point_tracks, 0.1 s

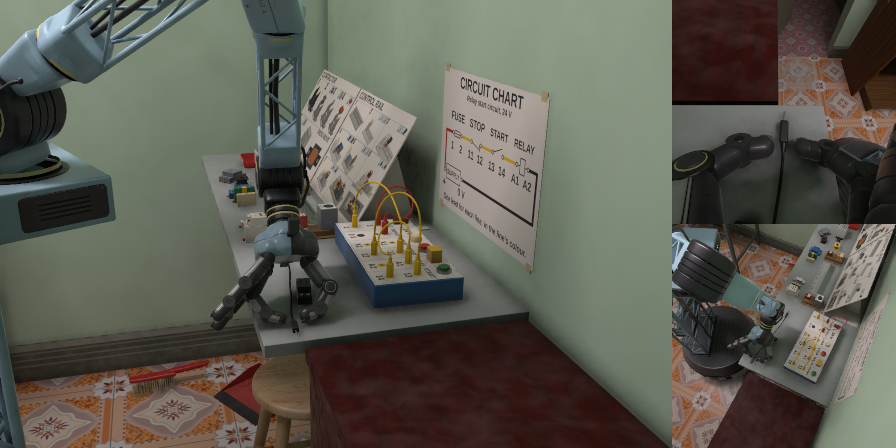R -72 164 1190, 12 91 -39, -98 5 -19, 20, tips 0 -23 158, 30 125 157, 0 21 160, -30 125 156. Camera 565, 0 -94 -34
0: (285.9, 253.6, 1.236)
1: (304.1, 318.7, 1.193)
2: (280.6, 320.5, 1.186)
3: (0.000, -0.023, 0.158)
4: (0.030, 0.125, 0.157)
5: (0.000, 0.021, 0.160)
6: (-0.030, 0.125, 0.156)

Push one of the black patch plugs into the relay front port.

0: (286.1, 254.9, 1.236)
1: (304.2, 320.0, 1.193)
2: (280.7, 321.8, 1.186)
4: (0.030, 0.125, 0.156)
